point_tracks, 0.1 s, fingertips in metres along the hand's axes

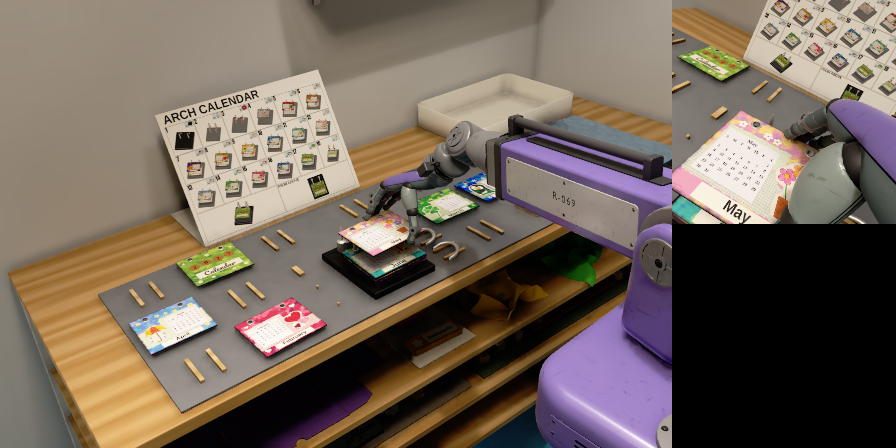R 101 4 1319, -24 92 30, -68 -38 63, 93, tips 14 -11 121, 21 101 120, 4 109 121, -12 109 117, -28 99 100. Base. Camera 785, -6 -86 -51
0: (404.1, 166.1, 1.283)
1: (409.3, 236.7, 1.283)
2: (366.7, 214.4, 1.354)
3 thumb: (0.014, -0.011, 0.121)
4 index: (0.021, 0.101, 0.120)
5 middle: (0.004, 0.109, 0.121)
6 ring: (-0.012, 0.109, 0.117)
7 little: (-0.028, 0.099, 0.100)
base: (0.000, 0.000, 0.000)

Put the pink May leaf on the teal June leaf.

0: (406.2, 167.7, 1.283)
1: (410.3, 237.5, 1.285)
2: (370.2, 216.8, 1.352)
3 thumb: (0.014, -0.008, 0.121)
5 middle: (0.004, 0.105, 0.122)
